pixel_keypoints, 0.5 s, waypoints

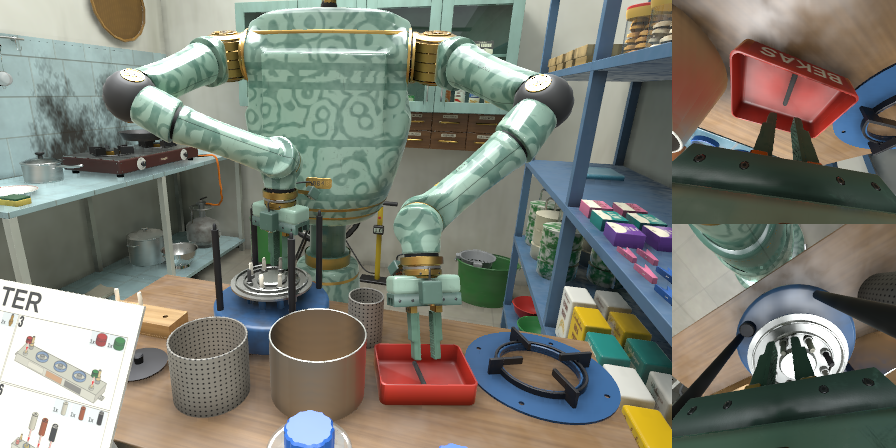R -114 76 869, -3 95 30, 84 18 -51, 21. L 144 204 676, 2 99 -11, 99 -1 13, 21. Base. Camera 463, 2 -95 -30

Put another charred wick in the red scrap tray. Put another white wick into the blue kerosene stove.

R439436481 L581533486595645489571646489 B500500500
